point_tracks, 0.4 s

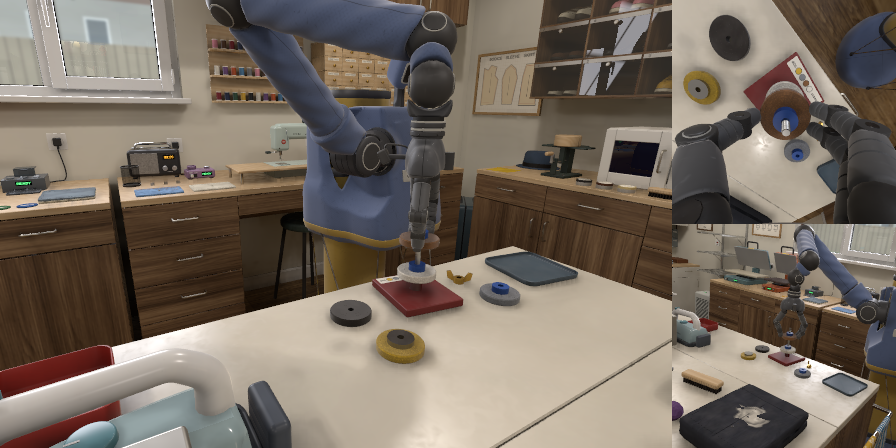R 159 16 732, -1 96 29, 28 -28 92, 61, tips 0 -42 176, 15 42 178, -15 43 178. Base. Camera 1242, 1 -96 -29
0: (423.6, 168.4, 0.697)
1: (416.9, 238.4, 0.695)
2: (420.5, 225.4, 0.770)
3: (0.000, -0.042, 0.176)
4: (0.015, 0.042, 0.178)
5: (-0.015, 0.043, 0.178)
base: (0.000, 0.000, 0.000)

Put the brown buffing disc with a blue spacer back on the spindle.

0: (421.9, 189.6, 0.708)
1: (415.7, 257.2, 0.712)
2: (418.8, 245.3, 0.774)
3: (0.000, -0.035, 0.175)
4: (0.015, 0.035, 0.177)
5: (-0.015, 0.035, 0.177)
